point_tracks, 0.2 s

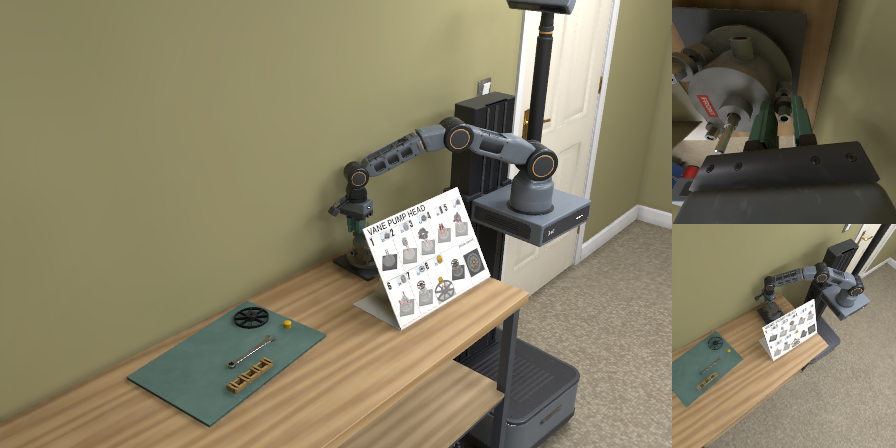R 67 14 2236, 2 90 44, -80 -25 54, 21. Base. Camera 1097, -2 -90 -43
0: (355.2, 193.6, 2.183)
1: (360.7, 228.7, 2.225)
2: (350.3, 225.6, 2.247)
base: (0.000, 0.000, 0.000)

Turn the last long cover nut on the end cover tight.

0: (355.5, 193.7, 2.183)
1: (361.9, 227.7, 2.232)
2: (349.5, 226.8, 2.239)
